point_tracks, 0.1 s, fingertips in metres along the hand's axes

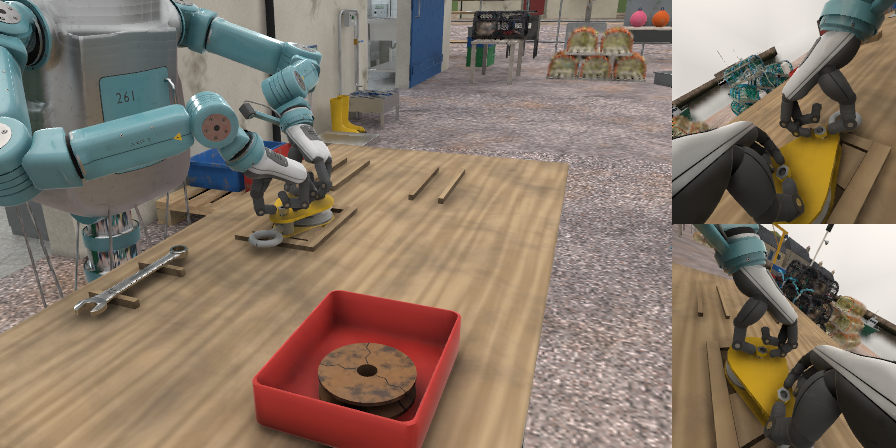R -87 -16 976, -3 80 60, 96 -14 23, 13, tips 17 27 106, 17 67 108, 6 44 73. L -56 -42 1041, -14 98 16, -74 -21 64, 13, tips 17 -27 107, 17 -66 108, 6 -43 73. Base. Camera 1243, -2 -93 -37
0: (281.6, 151.4, 0.905)
1: (273.9, 214.6, 0.973)
2: (293.1, 212.1, 0.980)
3 thumb: (0.017, 0.027, 0.106)
4 index: (0.017, 0.067, 0.108)
5 middle: (0.006, 0.044, 0.073)
10: (312.6, 133.2, 1.021)
11: (297.4, 198.0, 1.051)
12: (310.3, 201.4, 1.030)
13 thumb: (0.017, -0.027, 0.107)
14 index: (0.017, -0.066, 0.108)
15 middle: (0.006, -0.043, 0.073)
base: (0.000, 0.000, 0.000)

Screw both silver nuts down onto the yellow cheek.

0: (280.6, 150.8, 0.909)
1: (274.0, 213.5, 0.978)
2: (293.4, 211.4, 0.983)
3 thumb: (0.018, 0.027, 0.106)
5 middle: (0.006, 0.044, 0.074)
10: (316.3, 132.0, 1.028)
11: (300.8, 196.3, 1.058)
12: (313.5, 199.7, 1.037)
13 thumb: (0.017, -0.027, 0.106)
15 middle: (0.006, -0.043, 0.074)
